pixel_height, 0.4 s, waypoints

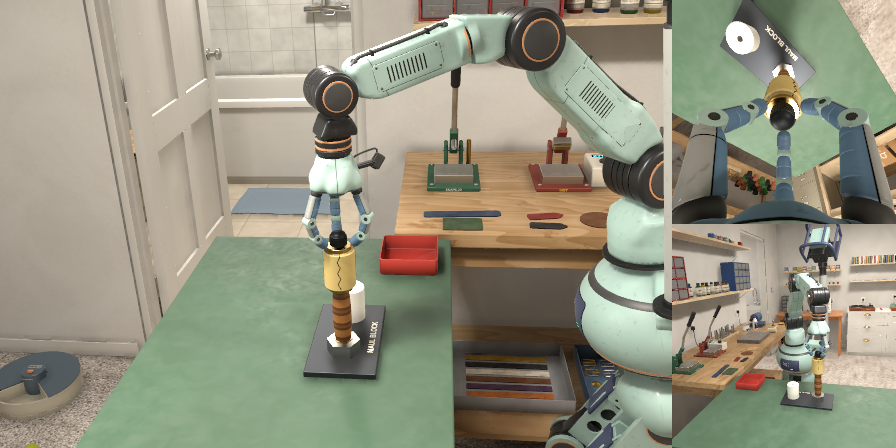R -21 525 1131, 0 100 1, 8 1 -100, 44, tips 0 -30 147, 26 15 146, -26 15 147. Base. Camera 765, -2 41 91, 100 5 0

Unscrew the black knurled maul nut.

R337235240500601501499t500500500i500500500m500500500 B500500500
